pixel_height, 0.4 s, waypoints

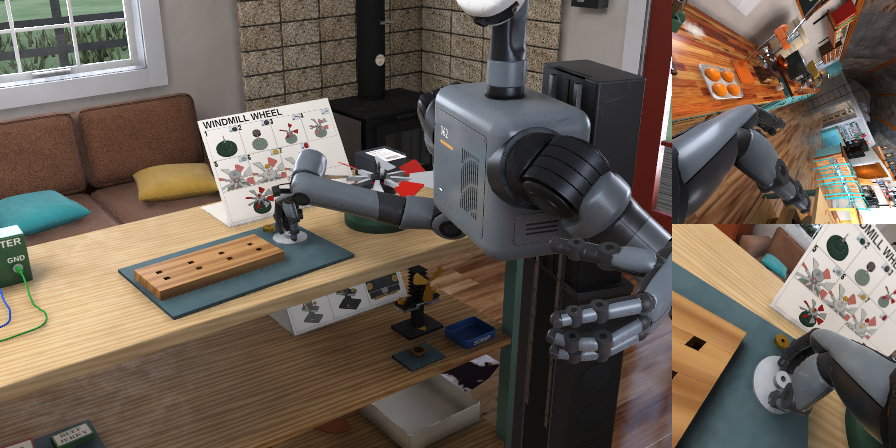R -143 741 1778, 0 100 0, -47 0 88, 38, tips 17 19 124, 26 74 124, 6 74 125, -13 40 67. L 224 364 708, -98 1 22, 21 -34 92, 96, tips 17 13 122, 29 -106 124, 6 -107 125, -18 -107 121. Base. Camera 772, -1 38 93, 100 3 0

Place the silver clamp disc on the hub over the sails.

R288231028500500500489t500506500i500496500m500494500r500500500 L560283408 B500500500
